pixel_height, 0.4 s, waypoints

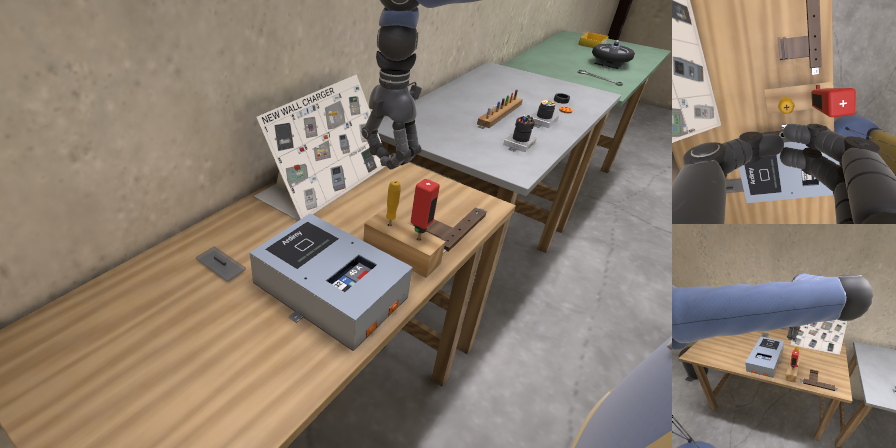R 125 528 938, 1 100 0, 64 0 -77, 0, tips 0 -12 159, 15 8 160, -15 6 159. Base. Camera 790, 1 60 80, 100 -2 0

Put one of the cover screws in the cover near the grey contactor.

R360193211499488500500t500501499i500498499m500500500 B500500500
